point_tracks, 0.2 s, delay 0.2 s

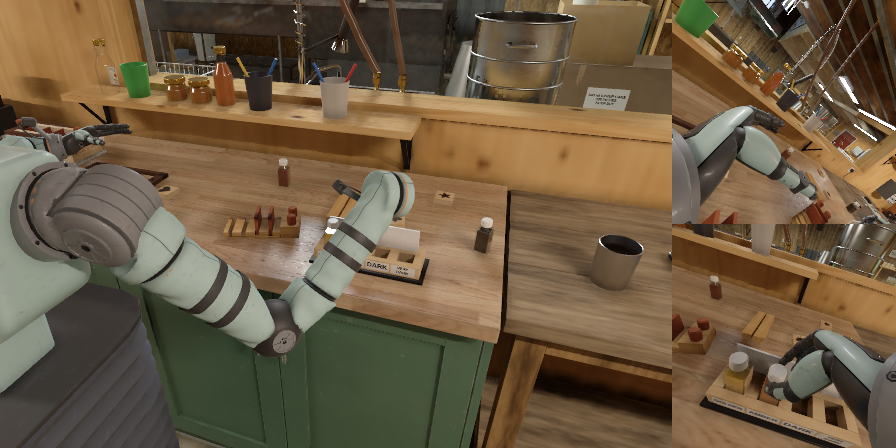R 46 4 947, -43 61 66, 47 -47 74, 17, tips 13 19 104, 13 60 105, 6 36 62. L -528 -211 1075, 98 6 -19, -19 51 -84, 81, tips 13 10 103, 18 -89 104, 3 -89 105. Base. Camera 1494, 0 -86 -51
0: (386.1, 186.9, 0.868)
1: (353.3, 229.3, 0.934)
2: (360.9, 220.9, 0.961)
3: (0.013, 0.019, 0.104)
4: (0.013, 0.060, 0.105)
5: (0.006, 0.036, 0.062)
10: (69.2, 133.3, 1.098)
11: (99.6, 141.7, 1.033)
12: (125.3, 127.1, 1.117)
13: (0.013, 0.010, 0.103)
14: (0.018, -0.089, 0.104)
15: (0.003, -0.089, 0.105)
base: (0.000, 0.000, 0.000)

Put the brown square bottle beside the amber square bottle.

0: (383.8, 157.7, 0.849)
1: (350.1, 203.2, 0.914)
2: (358.8, 194.8, 0.944)
3: (0.013, 0.016, 0.104)
4: (0.013, 0.063, 0.105)
5: (0.006, 0.037, 0.062)
10: (69.3, 133.3, 1.098)
11: (99.7, 141.7, 1.033)
12: (125.3, 127.1, 1.117)
